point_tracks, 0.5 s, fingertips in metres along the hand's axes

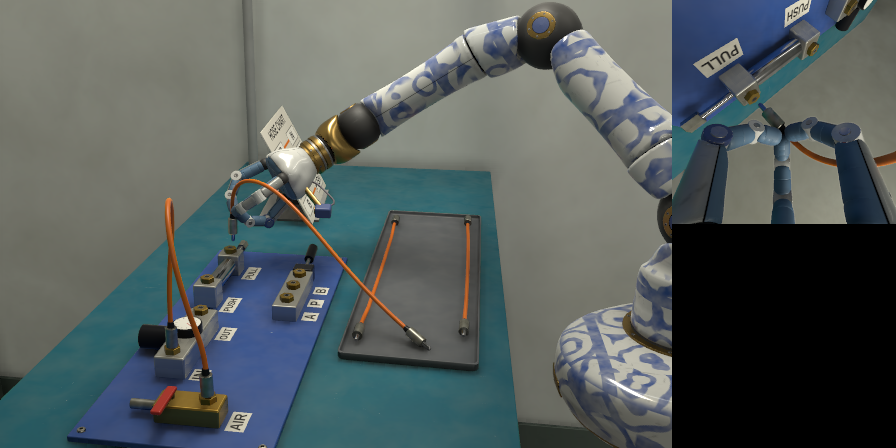R -164 -20 1204, -81 56 -20, -35 -72 -60, 3, tips 0 -12 132, 12 3 134, -4 0 134. Base. Camera 497, 0 -94 -34
0: (293.0, 168.9, 1.228)
1: (233.9, 215.6, 1.211)
2: (227.7, 205.1, 1.198)
3 thumb: (0.000, -0.012, 0.132)
4 index: (0.012, 0.003, 0.134)
5 middle: (-0.004, 0.000, 0.134)
base: (0.000, 0.000, 0.000)

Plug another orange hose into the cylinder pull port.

0: (292.8, 172.6, 1.231)
1: (233.7, 218.9, 1.213)
2: (228.2, 209.8, 1.201)
3 thumb: (0.000, -0.009, 0.130)
4 index: (0.001, 0.001, 0.128)
5 middle: (0.006, -0.004, 0.127)
